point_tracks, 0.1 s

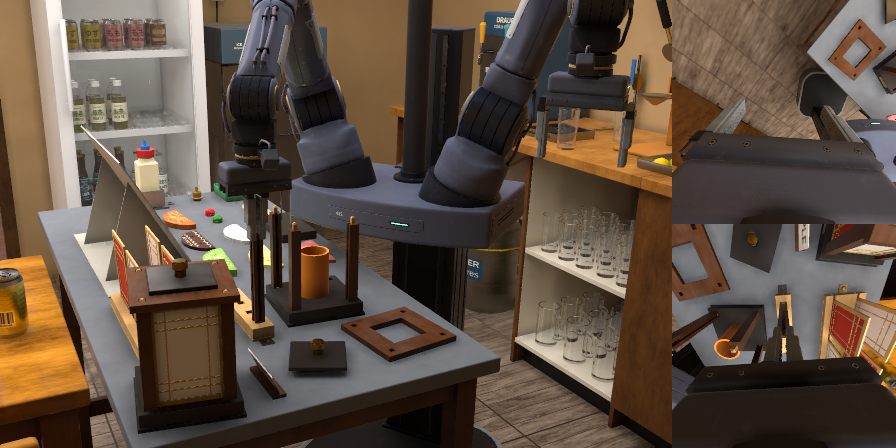R -133 14 1244, -1 95 31, -89 13 -43, 6. L 377 -107 1146, -1 95 31, -88 -16 46, 110. Base. Camera 584, 1 -95 -31
0: (253.9, 161.1, 1.207)
1: (262.4, 230.3, 1.249)
2: (248.0, 232.3, 1.238)
10: (588.8, 74.2, 1.109)
11: (537.7, 148.5, 1.175)
12: (624.5, 158.0, 1.116)
base: (0.000, 0.000, 0.000)

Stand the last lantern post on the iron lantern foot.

0: (253.8, 141.2, 1.203)
1: (260.7, 211.4, 1.245)
2: (249.4, 212.8, 1.236)
10: (588.7, 74.1, 1.109)
11: (537.7, 148.5, 1.175)
12: (624.4, 157.9, 1.116)
